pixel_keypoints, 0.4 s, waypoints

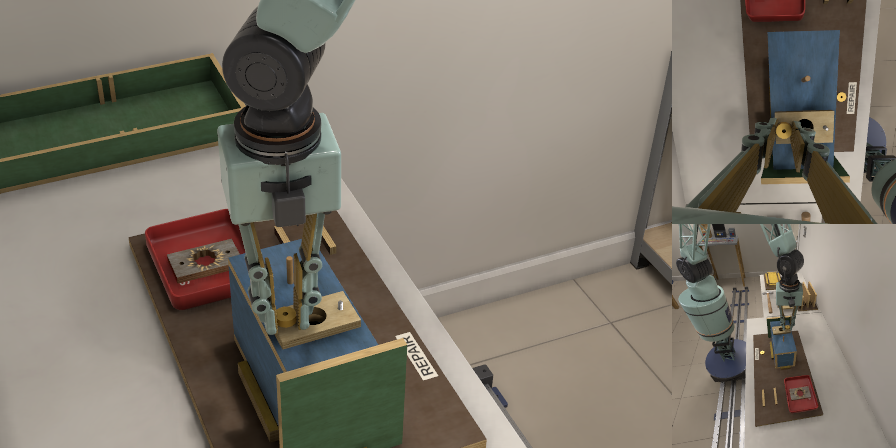R -59 99 1311, 0 78 62, 98 -14 17, 24. Camera 1094, 0 -78 -62

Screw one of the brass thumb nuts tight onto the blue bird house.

R445505500437618507460629493
